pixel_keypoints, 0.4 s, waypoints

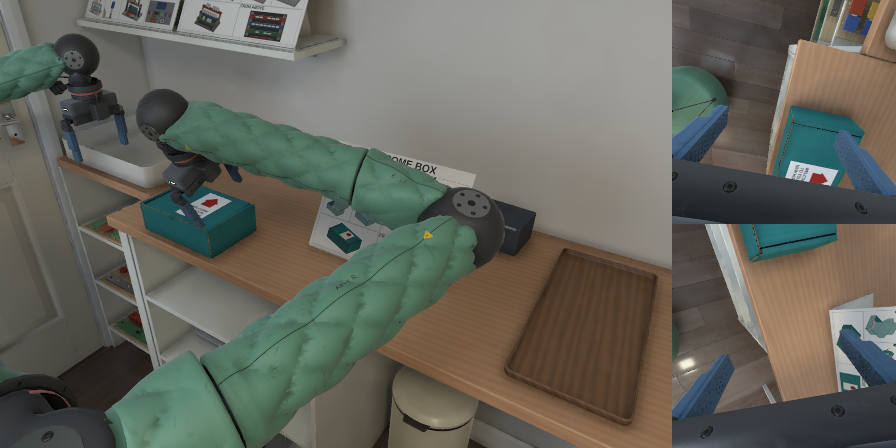R -231 -50 964, 23 60 77, 51 -75 43, 110. L -548 -179 1156, 0 85 52, 56 -44 71, 110. Base. Camera 661, 1 -86 -51

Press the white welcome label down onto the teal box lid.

R353396499360497500401425499 L253309499292372501240400496 B500500500
